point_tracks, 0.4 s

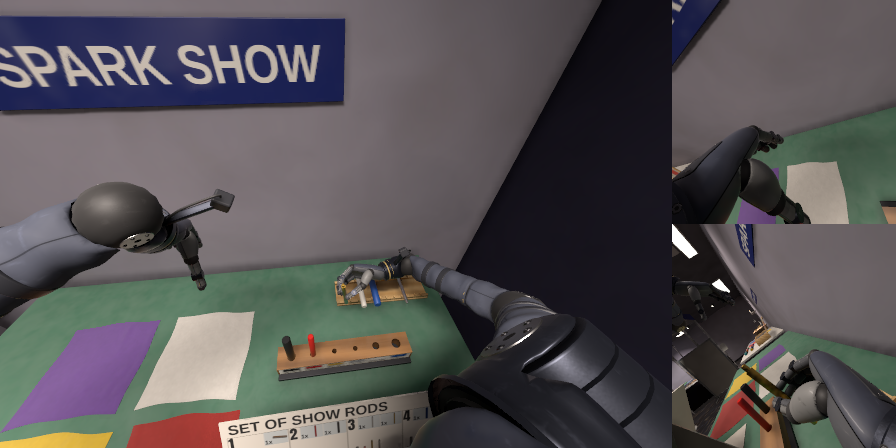R 29 205 661, -58 68 -44, -81 -45 37, 7, tips 15 37 125, 21 59 123, 4 58 121, -12 69 122, -28 71 110. L -277 77 449, 0 77 64, 50 55 -66, 96, tips 15 12 123, 21 -106 124, 4 -106 125, -13 -107 122, -28 -104 102. Base. Head -30 40. Camera 1551, 0 -77 -64
0: (366.1, 261.5, 0.714)
1: (348.7, 294.9, 0.656)
2: (341.2, 289.8, 0.666)
3: (0.015, 0.037, 0.125)
4: (0.021, 0.059, 0.123)
5: (0.004, 0.058, 0.121)
6: (-0.012, 0.069, 0.122)
7: (-0.028, 0.071, 0.110)
10: (168.0, 213.8, 0.372)
11: (199.8, 282.4, 0.411)
12: (194.2, 243.5, 0.487)
13: (0.015, 0.012, 0.123)
14: (0.021, -0.106, 0.124)
15: (0.004, -0.106, 0.125)
16: (-0.013, -0.107, 0.122)
17: (-0.028, -0.104, 0.102)
base: (0.000, 0.000, 0.000)
head: (-0.529, 0.699)

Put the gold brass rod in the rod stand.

0: (368.3, 274.9, 0.699)
1: (346.2, 303.7, 0.627)
2: (340.8, 299.3, 0.637)
3: (0.016, 0.052, 0.120)
4: (0.021, 0.054, 0.121)
5: (0.004, 0.053, 0.119)
10: (167.9, 213.9, 0.371)
11: (199.7, 282.5, 0.410)
12: (194.1, 243.5, 0.487)
